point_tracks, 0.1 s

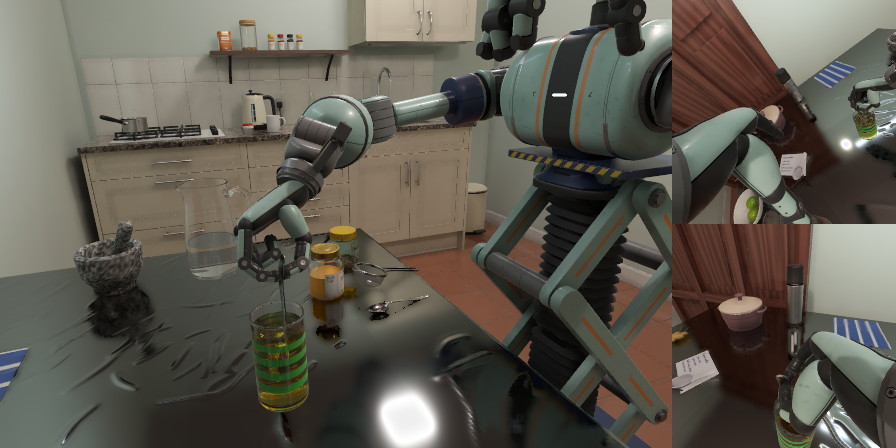R -67 73 503, 25 94 -23, -92 16 -36, 0, tips 18 38 106, 19 52 108, 6 45 62, -10 43 56. L 159 -128 286, 4 95 31, 95 -13 29, 96, tips 15 12 123, 21 -106 124, 4 -106 125, -13 -107 122. Camera 400, -3 -95 -31
0: (258.8, 191.7, 0.530)
1: (287.7, 281.5, 0.506)
2: (271.7, 285.0, 0.499)
3: (0.018, 0.038, 0.106)
4: (0.019, 0.052, 0.108)
5: (0.006, 0.045, 0.062)
6: (-0.010, 0.043, 0.056)
10: (592.4, -180.0, 0.249)
11: (628.8, 37.4, 0.303)
12: (495.2, 38.0, 0.270)
13: (0.015, 0.012, 0.123)
14: (0.021, -0.106, 0.124)
15: (0.004, -0.106, 0.125)
16: (-0.013, -0.107, 0.122)

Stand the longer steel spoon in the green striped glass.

0: (258.9, 196.6, 0.534)
1: (287.4, 286.1, 0.510)
2: (271.5, 289.6, 0.502)
3: (0.019, 0.046, 0.102)
4: (0.021, 0.045, 0.104)
5: (0.006, 0.045, 0.063)
6: (-0.010, 0.044, 0.056)
10: (592.6, -179.9, 0.249)
11: (628.9, 37.5, 0.303)
12: (495.3, 37.8, 0.270)
